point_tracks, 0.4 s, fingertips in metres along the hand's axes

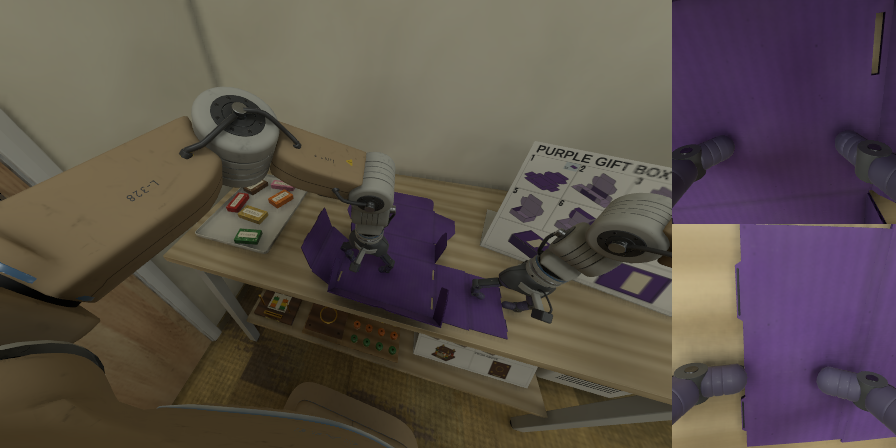R 373 189 543, -13 63 77, -94 -33 11, 41, tips 0 -30 129, 0 28 131. L 84 107 606, 8 58 81, -90 -30 31, 66, tips 0 42 142, 0 -41 142. Base. Head 19 45. Camera 520, 0 -71 -71
0: (528.3, 279.2, 0.451)
1: (501.8, 305.5, 0.539)
2: (476.2, 296.2, 0.546)
3 thumb: (0.000, -0.030, 0.129)
4 index: (0.000, 0.028, 0.131)
10: (367.6, 239.4, 0.509)
11: (351.3, 257.2, 0.619)
12: (381.2, 268.4, 0.593)
13 thumb: (0.000, 0.042, 0.142)
14 index: (0.000, -0.041, 0.142)
base: (0.000, 0.000, 0.000)
head: (0.338, 0.786)

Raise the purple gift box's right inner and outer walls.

0: (529.0, 275.7, 0.445)
1: (498.7, 301.7, 0.535)
2: (478.4, 294.2, 0.540)
3 thumb: (0.000, -0.028, 0.132)
4 index: (0.000, 0.028, 0.130)
10: (367.5, 242.6, 0.517)
11: (348.3, 258.6, 0.629)
12: (383.8, 272.2, 0.598)
13 thumb: (0.000, 0.044, 0.143)
14 index: (0.000, -0.056, 0.144)
head: (0.336, 0.786)
